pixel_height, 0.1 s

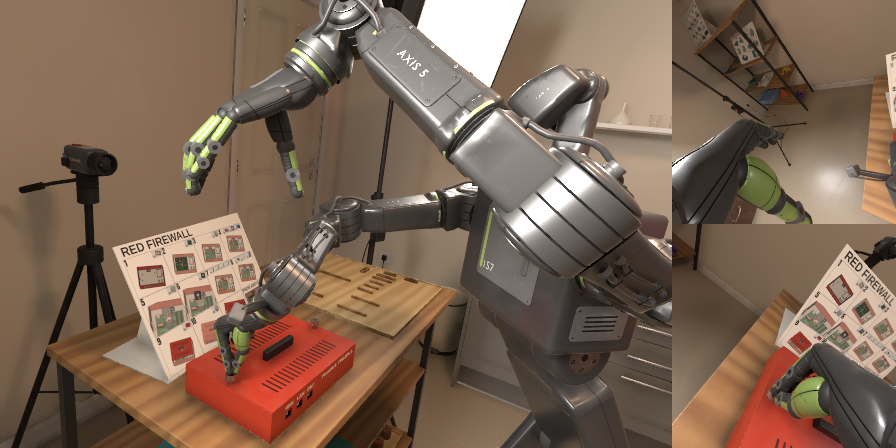R -141 461 667, 0 100 0, -85 0 53, 0, tips 13 41 125, 23 47 124, 6 50 125, -10 41 63, -22 39 57. L -95 90 485, 0 100 0, 97 0 23, 96, tips 15 12 123, 21 -106 124, 4 -106 125, -13 -107 122, -28 -104 102. Base. Camera 568, 3 25 97, 99 -11 0

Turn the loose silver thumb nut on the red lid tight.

R232365107499450499500t502509497i500500499m500497498r500500498l501501499 L247185478 B500500500
